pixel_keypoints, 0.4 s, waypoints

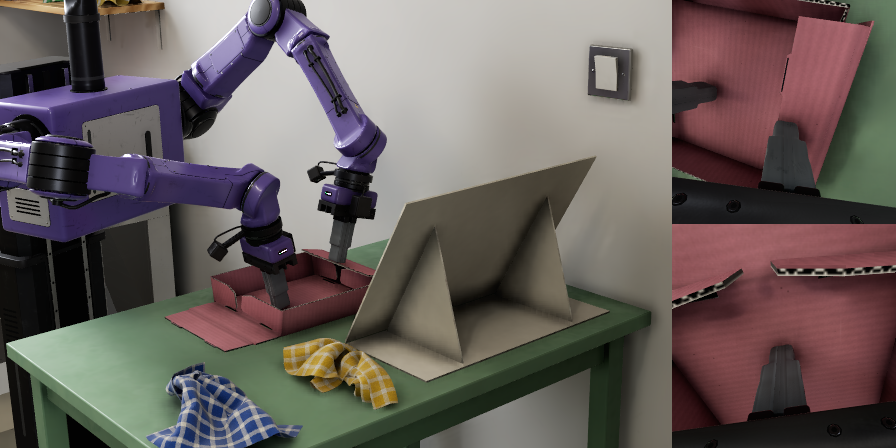R -98 133 1910, 19 90 39, -61 -20 76, 0. L 3 55 1970, -19 98 11, 77 8 64, 0. Base. Camera 685, -3 -96 -28

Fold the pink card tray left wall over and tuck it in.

R431531502448625502441621502 L504451491506547499496550498 B500500500
